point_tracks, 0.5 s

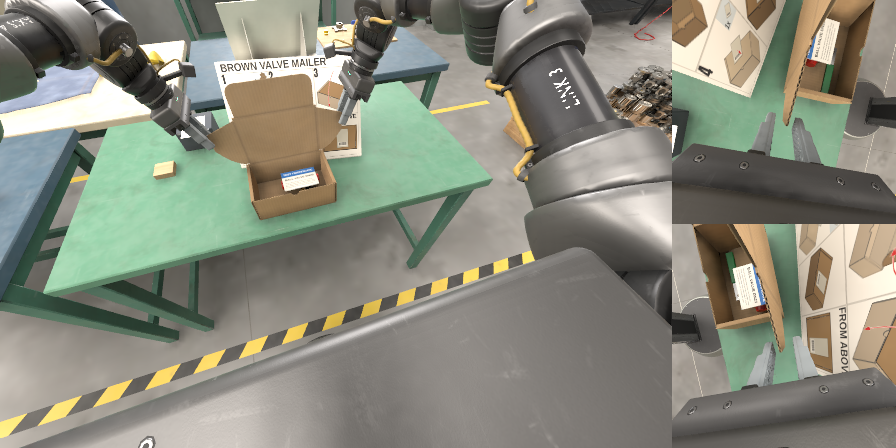R 16 -304 648, -36 60 71, -30 -80 53, 26. L -328 -214 589, 36 42 83, 29 80 -53, 25. Base. Camera 557, 0 -55 -84
0: (359.1, 69.4, 0.562)
1: (343.2, 119.9, 0.636)
2: (338.2, 110.9, 0.660)
10: (161.3, 98.8, 0.490)
11: (207.4, 145.0, 0.578)
12: (207.5, 134.4, 0.601)
base: (0.000, 0.000, 0.000)

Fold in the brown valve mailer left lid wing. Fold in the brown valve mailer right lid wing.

0: (358.8, 69.7, 0.562)
1: (341.6, 117.7, 0.642)
2: (339.1, 113.3, 0.654)
10: (161.3, 99.0, 0.490)
11: (207.5, 142.3, 0.584)
12: (207.4, 136.9, 0.596)
